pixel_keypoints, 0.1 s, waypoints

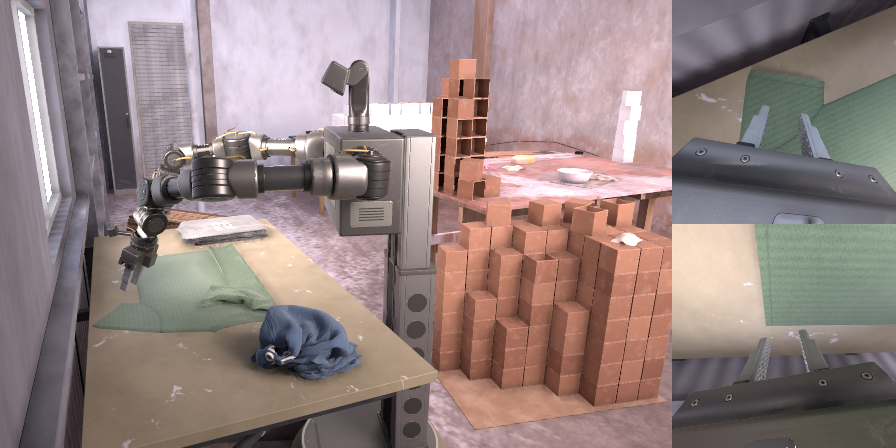R -675 21 1932, -29 95 6, 61 23 -76, 41. L -579 166 1476, -39 87 31, 21 -24 95, 40. Base. Camera 1467, 0 -96 -27

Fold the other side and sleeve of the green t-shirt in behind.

R324471500310513502313520499 L302543505288592492281602497
